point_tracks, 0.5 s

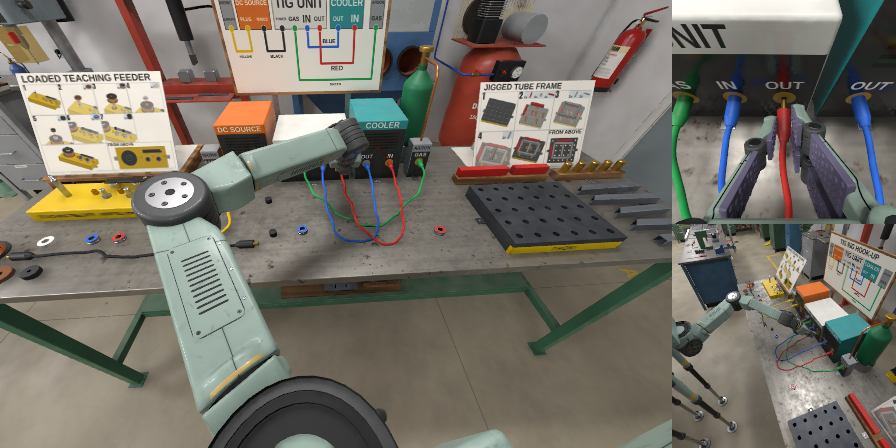R 18 -184 789, -5 2 100, 100 -5 5, 14. Base. Camera 501, 0 -72 -70
0: (343.7, 155.2, 0.669)
1: (335.2, 166.4, 0.788)
2: (345.8, 166.0, 0.790)
base: (0.000, 0.000, 0.000)

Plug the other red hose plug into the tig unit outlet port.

0: (343.7, 153.6, 0.675)
1: (337.5, 164.9, 0.795)
2: (343.6, 164.7, 0.796)
